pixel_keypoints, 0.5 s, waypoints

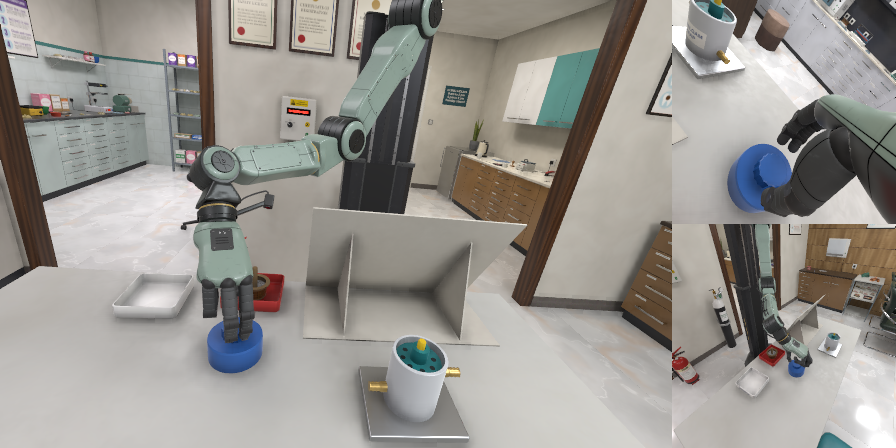R -177 160 548, -11 93 35, 38 36 -85, 64, tips 20 14 149, 31 97 150, 8 98 150, -13 49 80. Base. Camera 445, 10 -93 -35

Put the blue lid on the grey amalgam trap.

R399555515397626504402664525t500505500i500493500m500493500r500501500 B500500500
